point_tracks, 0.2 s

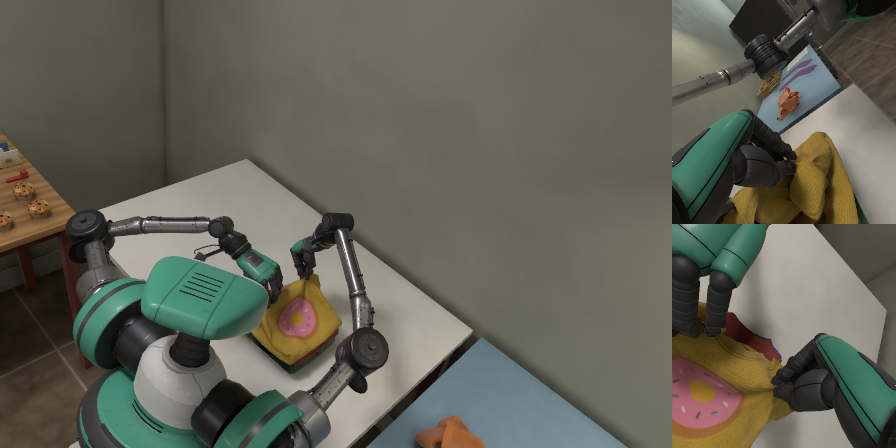R -84 140 1463, 2 87 50, -79 -29 54, 0, tips 14 41 125, 22 50 126, 3 49 126, -12 47 122, -27 49 110. L -176 197 1360, 19 85 49, -79 -16 59, 0, tips 15 -41 125, 22 -52 126, 4 -51 126, -12 -47 121, -28 -49 109. Base. Camera 1197, 18 -77 -61
0: (302.2, 236.7, 1.403)
1: (307.0, 275.4, 1.457)
2: (301.5, 272.9, 1.468)
3: (0.014, 0.041, 0.125)
4: (0.022, 0.050, 0.126)
5: (0.003, 0.049, 0.126)
6: (-0.012, 0.047, 0.122)
7: (-0.027, 0.049, 0.110)
10: (253.4, 262.1, 1.301)
11: (263.3, 299.3, 1.366)
12: (268.9, 301.3, 1.354)
13: (0.015, -0.041, 0.125)
14: (0.022, -0.052, 0.126)
15: (0.004, -0.051, 0.126)
16: (-0.012, -0.047, 0.121)
17: (-0.028, -0.049, 0.109)
base: (0.000, 0.000, 0.000)

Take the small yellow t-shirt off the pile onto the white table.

0: (305.4, 236.5, 1.397)
1: (309.8, 275.2, 1.452)
2: (304.2, 272.7, 1.462)
3: (0.021, 0.083, 0.100)
4: (0.018, 0.025, 0.112)
5: (0.006, 0.035, 0.118)
6: (-0.012, 0.048, 0.122)
10: (256.6, 262.0, 1.294)
11: (266.0, 299.2, 1.360)
12: (271.7, 301.2, 1.349)
13: (0.021, -0.083, 0.100)
14: (0.018, -0.027, 0.113)
15: (0.005, -0.039, 0.119)
